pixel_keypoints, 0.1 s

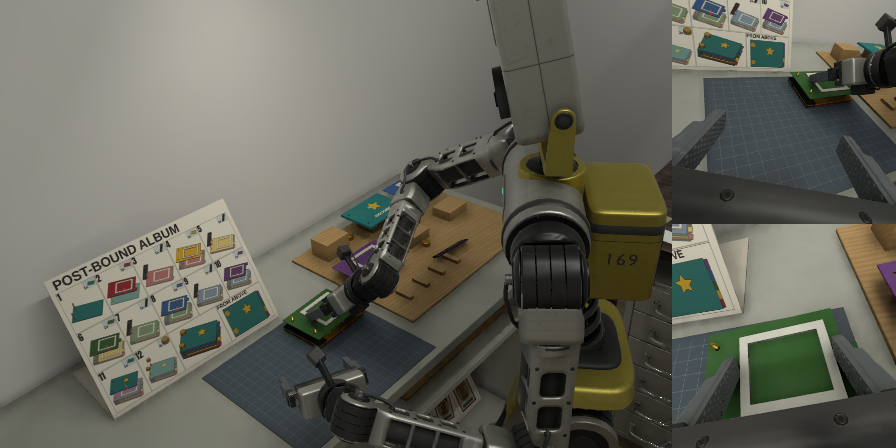R -20 179 1510, -52 33 79, 66 -43 62, 92. L -36 269 1211, -30 -11 95, 93 -25 26, 110. Base. Camera 973, -8 -85 -51

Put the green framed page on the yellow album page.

R519599501475637504504604499 L499756500 B500500500
